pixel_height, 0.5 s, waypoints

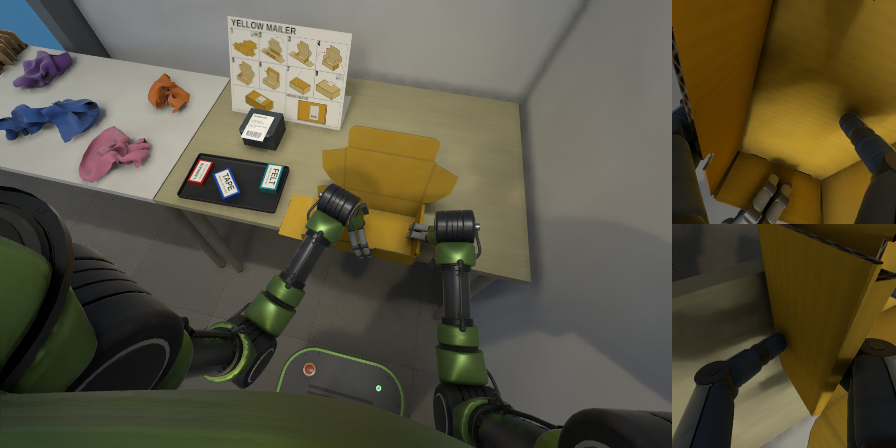R 237 775 390, -32 83 45, -88 -44 20, 10, tips 0 -6 144, 12 20 145, -12 22 146. L 77 776 388, 32 93 -17, -1 18 98, 98, tips 0 59 145, 12 -55 147, -12 -58 146. Base. Camera 806, 0 87 49, 100 0 0

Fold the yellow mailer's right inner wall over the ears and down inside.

R416236029492500462532t500477501i500515502m500514501 L362239021495500501497t500498501i500501500m500503501 B500500500
